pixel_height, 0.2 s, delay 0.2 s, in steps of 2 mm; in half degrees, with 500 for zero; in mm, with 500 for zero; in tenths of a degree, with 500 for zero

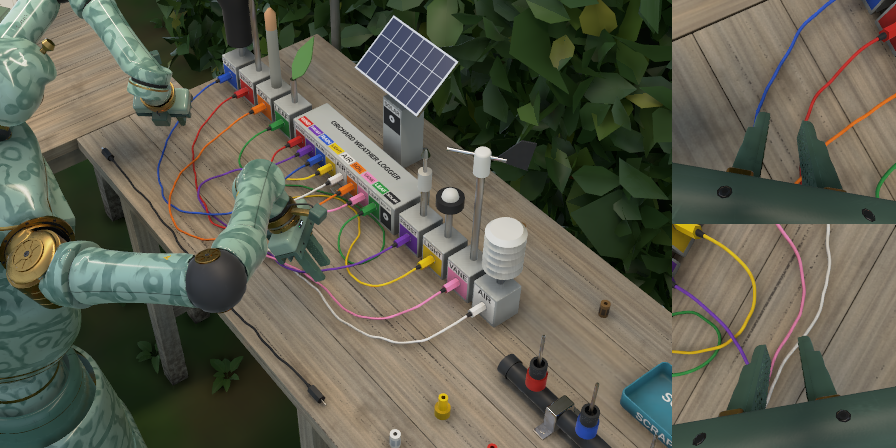R -75 1358 1249, 46 88 -11, -23 0 -97, 27. L -390 1359 1686, 4 86 50, 100 1 -9, 27. Base. Camera 2279, -2 71 71, 100 3 0

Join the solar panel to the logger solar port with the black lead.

R312301460500533500500 L147127459502466501500 B500500500
